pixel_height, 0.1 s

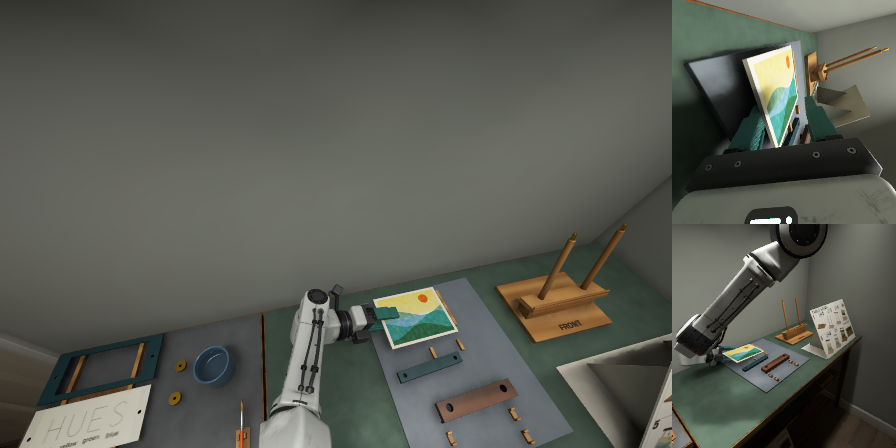R 138 667 272, 90 35 25, 34 -94 9, 57. Base. Camera 720, 0 73 68, 100 0 0

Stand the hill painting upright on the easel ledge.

R388315067500500500499 B500500500
